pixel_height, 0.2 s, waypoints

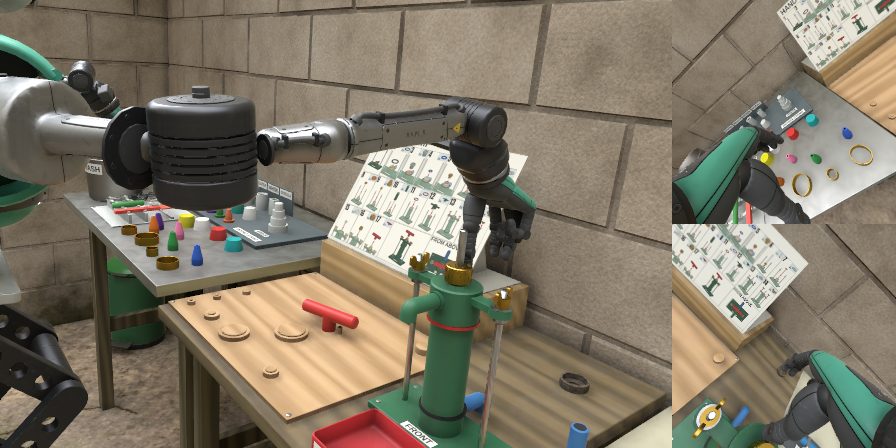R 227 255 769, 0 100 -1, 69 1 73, 80, tips 15 1 125, 24 97 126, 6 96 125, -10 40 66, -21 39 60. L -440 259 1294, 0 100 0, -81 0 -59, 96, tips 15 12 123, 21 -106 124, 4 -106 125, -12 -107 122, -28 -104 102. Camera 501, 2 27 96, 100 -6 0

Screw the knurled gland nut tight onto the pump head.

R491259245500500500504t499497499i500500500m500500500r500500500l500500500 L136165242
